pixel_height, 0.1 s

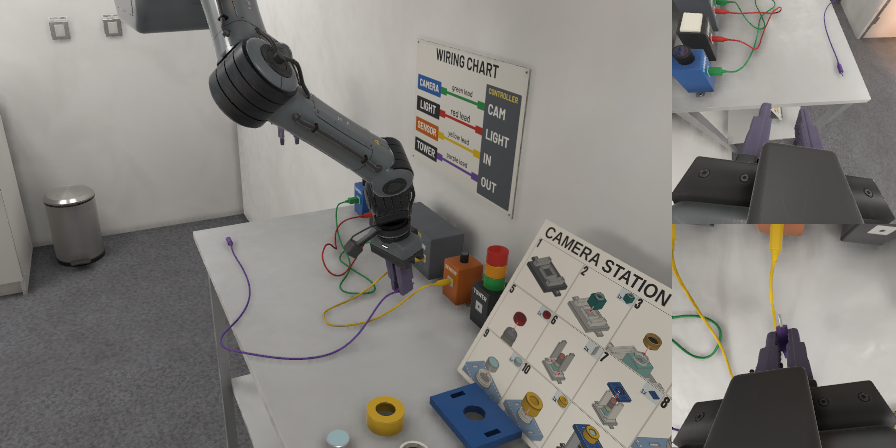R 123 609 1031, 17 98 14, 62 0 -79, 12. L -135 503 1658, 11 57 -82, -99 0 -13, 30. Base. Camera 685, 0 42 91, 100 1 0

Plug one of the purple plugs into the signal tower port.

R426294072500521500488 L288138182 B500500500
